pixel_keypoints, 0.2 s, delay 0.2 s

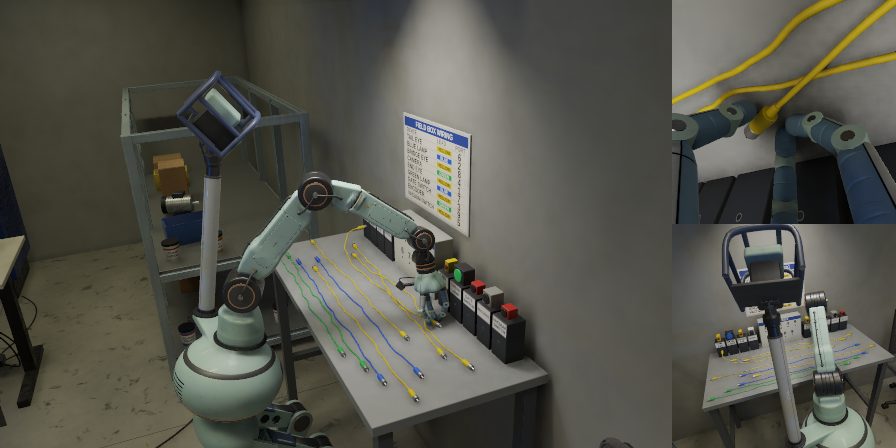R 307 287 1731, 21 96 16, 69 -26 68, 19, tips 0 -34 146, 8 6 146, -7 5 148. Base. Camera 937, -7 -93 -37

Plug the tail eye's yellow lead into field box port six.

R589582500594640502599634499t500500499i501493499m499499499 B500500500
